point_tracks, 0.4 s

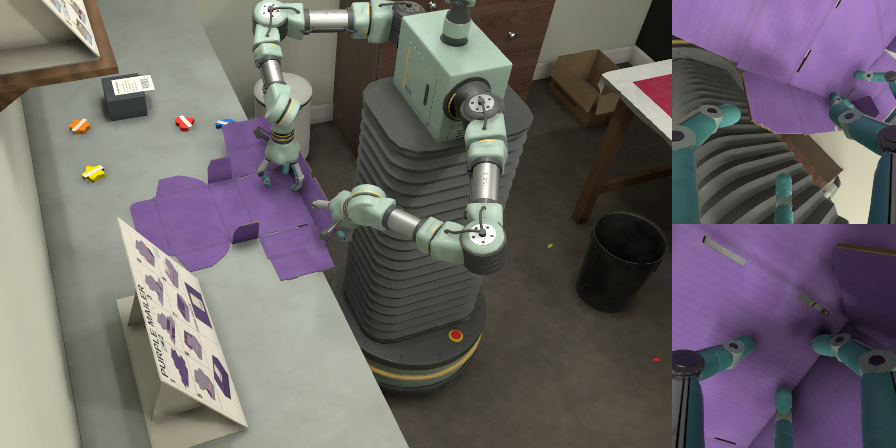R -146 -121 2046, -5 69 72, 93 -23 28, 64, tips 0 -40 147, 35 19 147, -35 19 147. L 0 -28 1892, -29 6 95, -92 -29 -27, 94, tips 0 56 146, 47 -27 146, -48 -28 146. Base. Camera 2269, 6 -69 -72
0: (281.6, 145.2, 1.960)
1: (267.0, 182.1, 2.034)
2: (296.3, 175.6, 2.058)
3: (0.000, -0.040, 0.147)
4: (0.035, 0.019, 0.147)
5: (-0.035, 0.019, 0.147)
10: (349.7, 208.4, 1.778)
11: (313.9, 205.4, 1.877)
12: (355.4, 218.7, 1.908)
13: (0.000, 0.056, 0.146)
14: (0.047, -0.027, 0.146)
15: (-0.048, -0.028, 0.146)
base: (0.000, 0.000, 0.000)

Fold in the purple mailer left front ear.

0: (280.8, 148.0, 1.967)
1: (266.2, 184.9, 2.042)
2: (296.8, 177.6, 2.066)
3: (0.000, -0.046, 0.148)
4: (0.036, 0.019, 0.147)
5: (-0.034, 0.022, 0.147)
10: (326.9, 196.5, 1.768)
11: (292.4, 194.0, 1.868)
12: (334.4, 207.5, 1.898)
13: (0.000, 0.056, 0.147)
